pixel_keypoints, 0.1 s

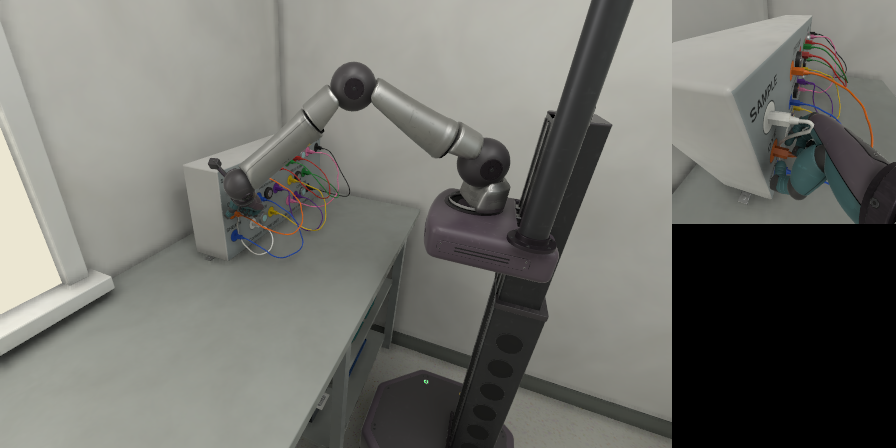R -307 -31 1049, -55 58 60, 45 -39 80, 14, tips 18 26 107, 17 68 107, 6 43 75, -10 40 65, -22 40 57. Base. Camera 1455, 4 -89 -45

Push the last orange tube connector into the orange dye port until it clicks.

R424424461405467467410463461t500501500i500500501m500501500r500500502l500500501 B500500500
